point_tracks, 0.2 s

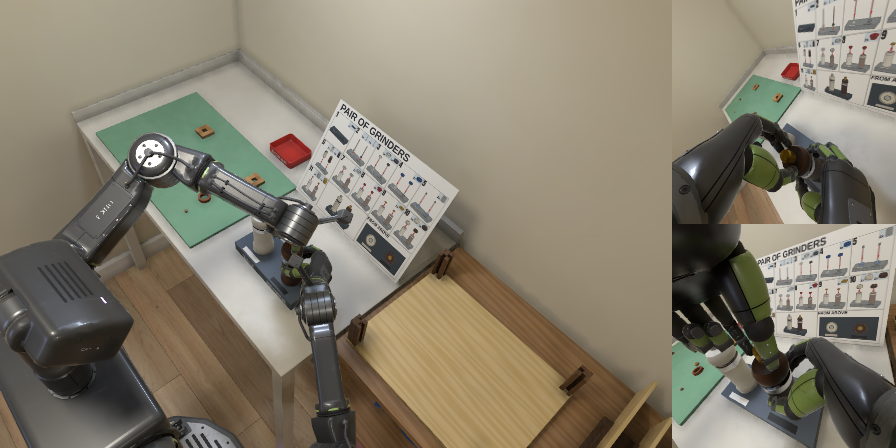R -100 89 1213, -65 -5 76, 65 -56 52, 41, tips 16 17 125, 24 73 125, 6 73 124, -10 43 56, -22 42 51. L -100 41 1159, -7 62 78, 29 76 -58, 28, tips 15 -25 125, 24 -68 126, 6 -68 125, -10 -40 66, -21 -39 60. Base. Camera 1113, 7 -63 -78
0: (325.0, 265.7, 1.122)
1: (284.3, 267.8, 1.198)
2: (301.9, 252.6, 1.229)
3: (0.016, 0.017, 0.125)
4: (0.024, 0.073, 0.125)
5: (0.006, 0.073, 0.124)
6: (-0.010, 0.043, 0.056)
7: (-0.022, 0.042, 0.051)
10: (291.1, 207.0, 1.065)
11: (293.6, 249.2, 1.145)
12: (288.6, 232.7, 1.173)
13: (0.015, -0.025, 0.125)
14: (0.024, -0.068, 0.126)
15: (0.006, -0.068, 0.125)
16: (-0.010, -0.040, 0.066)
17: (-0.021, -0.039, 0.060)
base: (0.000, 0.000, 0.000)

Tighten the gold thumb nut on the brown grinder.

0: (325.1, 265.8, 1.122)
1: (286.6, 266.1, 1.201)
2: (299.9, 254.6, 1.225)
3: (0.018, 0.049, 0.116)
4: (0.022, 0.059, 0.122)
5: (0.006, 0.056, 0.119)
6: (-0.011, 0.042, 0.056)
7: (-0.021, 0.041, 0.052)
10: (291.8, 207.0, 1.064)
11: (298.3, 247.4, 1.148)
12: (284.9, 234.3, 1.168)
13: (0.015, -0.024, 0.125)
17: (-0.021, -0.039, 0.059)
